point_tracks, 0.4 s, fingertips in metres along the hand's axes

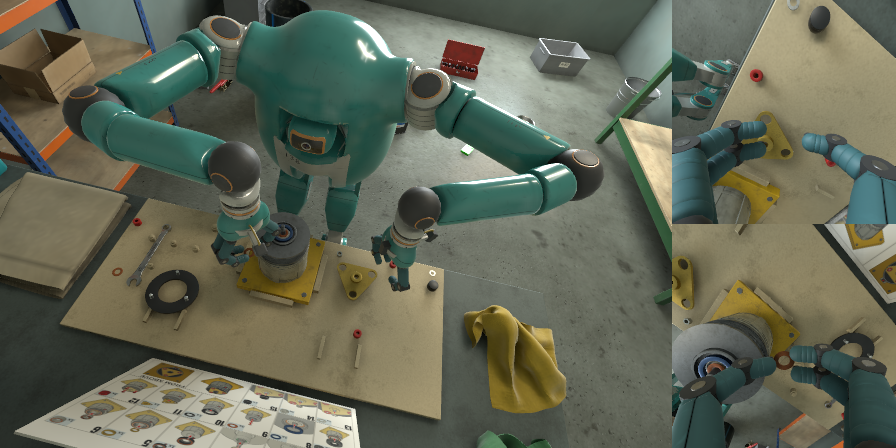R -169 57 672, -12 58 80, -83 38 -40, 13, tips 0 -16 129, 12 14 131, -12 14 130. L 114 107 774, -12 57 81, 32 80 -52, 34, tips 0 26 130, 12 -25 130, -12 -25 130. Base. Camera 766, 12 -58 -81
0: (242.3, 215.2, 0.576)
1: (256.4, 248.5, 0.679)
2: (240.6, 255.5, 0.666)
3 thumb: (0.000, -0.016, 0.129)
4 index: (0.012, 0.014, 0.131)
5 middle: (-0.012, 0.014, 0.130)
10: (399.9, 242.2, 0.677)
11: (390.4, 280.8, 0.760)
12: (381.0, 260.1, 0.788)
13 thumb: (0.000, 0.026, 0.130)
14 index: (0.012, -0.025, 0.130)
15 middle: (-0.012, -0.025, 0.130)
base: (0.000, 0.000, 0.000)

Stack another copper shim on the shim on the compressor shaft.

0: (276.5, 185.4, 0.592)
1: (282.3, 223.2, 0.693)
2: (273.3, 227.0, 0.685)
3 thumb: (0.000, -0.010, 0.126)
4 index: (0.012, 0.008, 0.128)
5 middle: (-0.012, 0.009, 0.128)
10: (400.0, 242.2, 0.677)
11: (390.4, 280.8, 0.760)
12: (381.0, 260.2, 0.788)
14 index: (0.012, -0.024, 0.130)
